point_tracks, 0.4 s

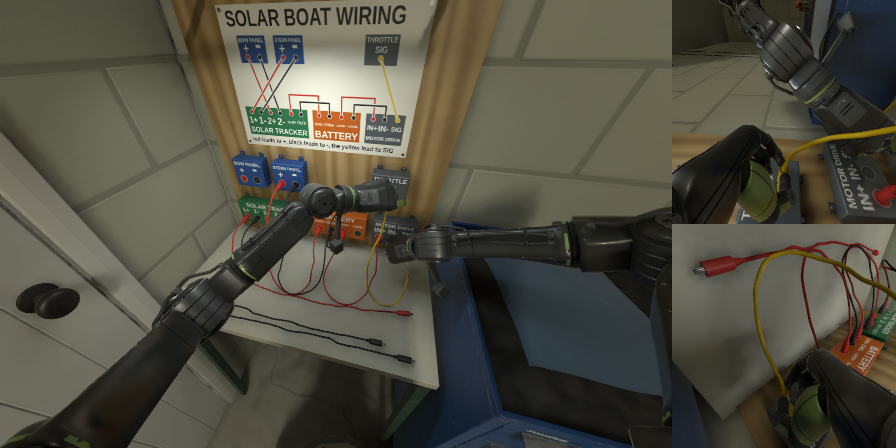R 216 84 688, 47 -2 88, -85 27 46, 2, tips 18 35 106, 18 59 108, 7 45 63, -10 43 56, -22 42 51. L 138 -50 599, 41 -2 91, -90 12 41, 3, tips 17 -33 106, 18 -58 108, 7 -45 64, -10 -43 57, -22 -42 52. Base. Head -2 39. Camera 584, 0 -77 -63
0: (396.4, 256.1, 0.583)
1: (409.0, 249.6, 0.683)
2: (401.9, 251.2, 0.694)
3: (0.018, 0.035, 0.106)
4: (0.018, 0.059, 0.108)
5: (0.007, 0.045, 0.063)
6: (-0.010, 0.043, 0.056)
7: (-0.022, 0.042, 0.051)
10: (375.5, 201.2, 0.490)
11: (382.3, 205.0, 0.604)
12: (390.9, 203.7, 0.594)
13: (0.017, -0.033, 0.106)
14: (0.018, -0.058, 0.108)
15: (0.007, -0.045, 0.064)
16: (-0.010, -0.043, 0.057)
17: (-0.022, -0.042, 0.052)
base: (0.000, 0.000, 0.000)
head: (-0.034, 0.682)

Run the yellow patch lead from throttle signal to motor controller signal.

0: (395.9, 256.1, 0.582)
1: (408.2, 249.7, 0.683)
2: (401.8, 251.1, 0.692)
3: (0.018, 0.042, 0.102)
4: (0.020, 0.051, 0.104)
6: (-0.011, 0.042, 0.056)
7: (-0.021, 0.042, 0.051)
10: (374.7, 201.6, 0.490)
11: (382.2, 205.3, 0.603)
12: (389.7, 204.1, 0.595)
13: (0.018, -0.038, 0.105)
14: (0.019, -0.054, 0.106)
head: (-0.032, 0.681)
